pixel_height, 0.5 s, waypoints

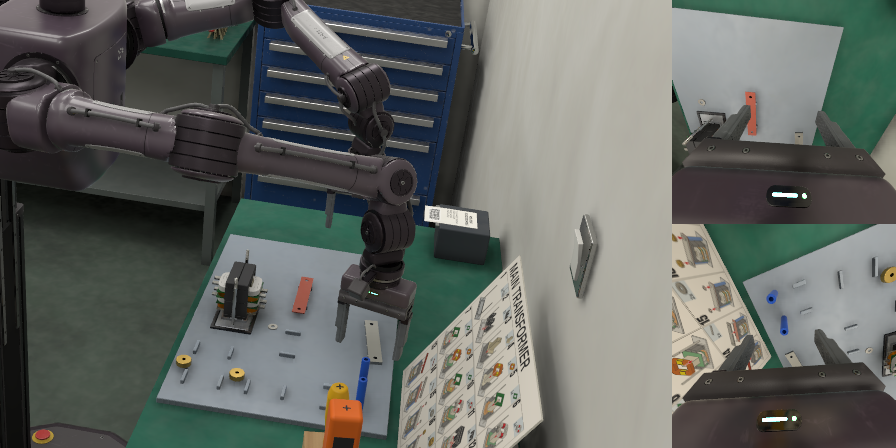R 155 861 1269, 0 100 0, -93 0 36, 87. L 137 828 1613, 0 100 0, 99 0 -10, 95. Base. Camera 975, 5 46 89, 99 -12 0

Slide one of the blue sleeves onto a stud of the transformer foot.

R367344109500519500460 L355224147
